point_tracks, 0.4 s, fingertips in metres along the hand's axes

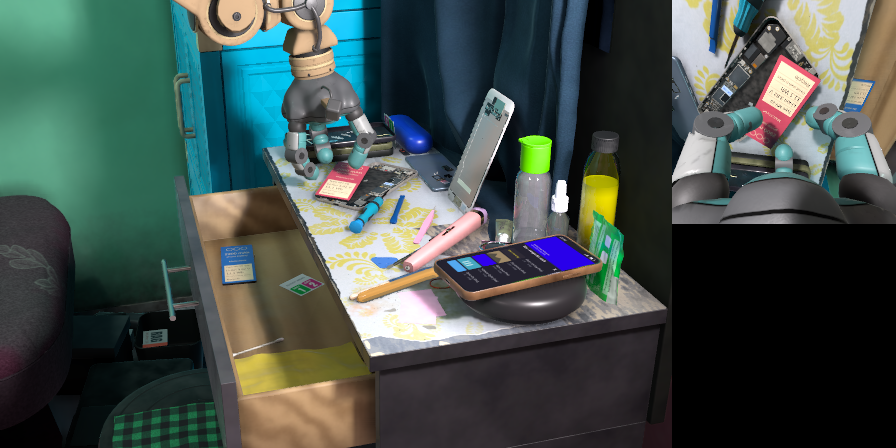R -9 -93 1227, 17 91 38, -94 4 33, 52, tips 0 -36 119, 32 18 120, -31 18 120. Camera 1224, -3 -91 -42
0: (313.2, 72.7, 1.182)
1: (353.2, 154.9, 1.216)
2: (304.8, 158.2, 1.239)
3 thumb: (0.000, -0.036, 0.119)
4 index: (0.032, 0.018, 0.120)
5 middle: (-0.031, 0.018, 0.120)

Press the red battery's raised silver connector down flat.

0: (314.9, 85.4, 1.190)
1: (355.0, 166.5, 1.224)
2: (306.7, 170.1, 1.247)
